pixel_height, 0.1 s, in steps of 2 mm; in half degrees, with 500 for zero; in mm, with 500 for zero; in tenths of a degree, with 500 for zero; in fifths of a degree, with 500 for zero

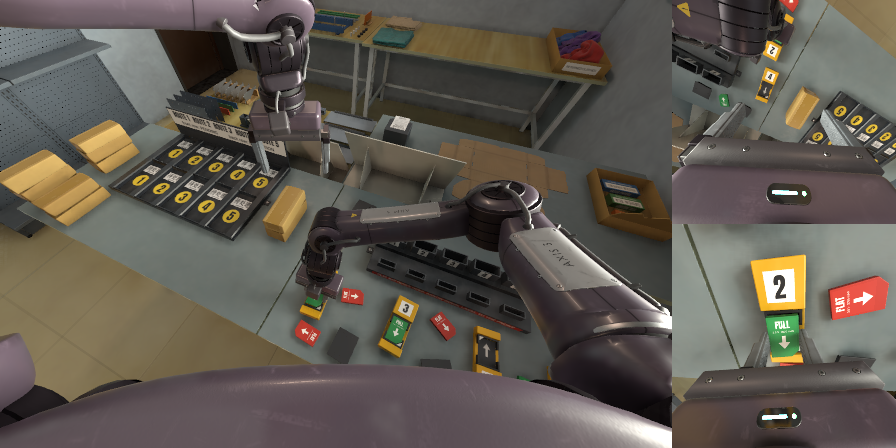R -54 666 234, -13 99 -4, 93 11 -36, 41. L -82 323 376, 0 100 0, -100 0 0, 110. Base. Head 0 54. Camera 1551, 0 81 58, 100 0 0

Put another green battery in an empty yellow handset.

R317293442501500497491 L294165614500500500500 B500500500
